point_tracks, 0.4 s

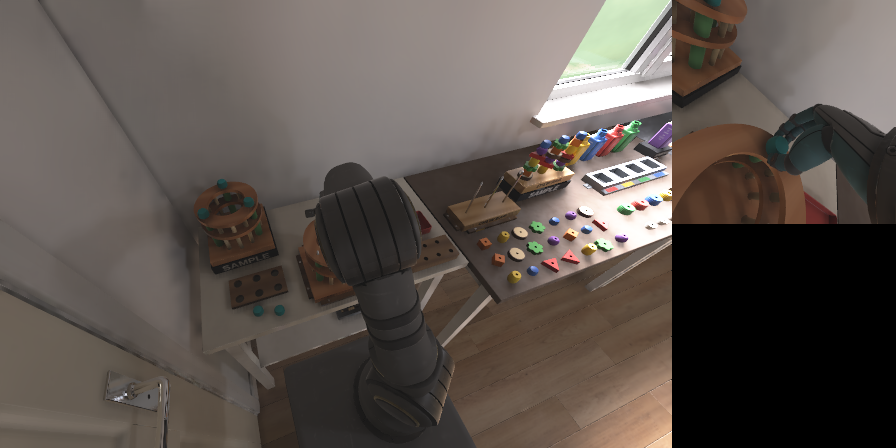R -23 -24 774, 0 66 75, -26 -72 64, 20, tips 12 23 104, 20 56 105, 5 55 105. Base. Camera 744, 0 -64 -76
0: (326.0, 181.7, 0.684)
1: (328.6, 219.6, 0.761)
2: (325.2, 209.7, 0.786)
3: (0.012, 0.023, 0.104)
4: (0.020, 0.056, 0.105)
5: (0.005, 0.055, 0.105)
base: (0.000, 0.000, 0.000)

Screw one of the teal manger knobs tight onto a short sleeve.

0: (324.9, 181.8, 0.681)
1: (323.6, 216.8, 0.766)
2: (328.6, 211.6, 0.779)
3: (0.016, 0.033, 0.102)
4: (0.019, 0.047, 0.103)
5: (0.005, 0.050, 0.104)
